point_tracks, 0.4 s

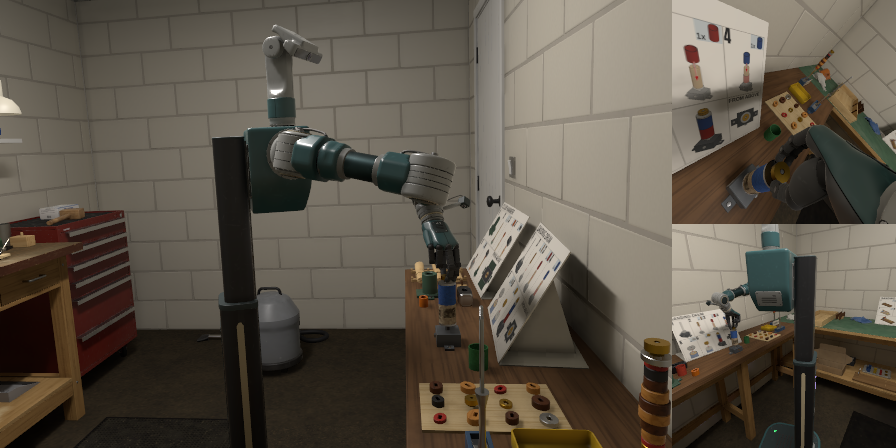R 281 128 1353, 5 99 16, 18 15 -97, 25, tips 15 26 124, 24 65 126, 7 67 125, -10 40 66, -22 39 59. Base. Camera 515, -5 -99 -14
0: (445.5, 226.8, 1.334)
1: (443.0, 271.6, 1.374)
2: (449.8, 275.8, 1.331)
3: (0.015, 0.026, 0.124)
4: (0.024, 0.065, 0.126)
5: (0.007, 0.067, 0.125)
6: (-0.010, 0.040, 0.066)
7: (-0.022, 0.039, 0.059)
base: (0.000, 0.000, 0.000)

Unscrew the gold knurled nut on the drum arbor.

0: (445.2, 226.8, 1.335)
1: (441.9, 272.7, 1.365)
2: (449.5, 274.7, 1.342)
3: (0.016, 0.039, 0.122)
4: (0.023, 0.060, 0.124)
5: (0.006, 0.061, 0.124)
6: (-0.010, 0.040, 0.064)
7: (-0.021, 0.039, 0.057)
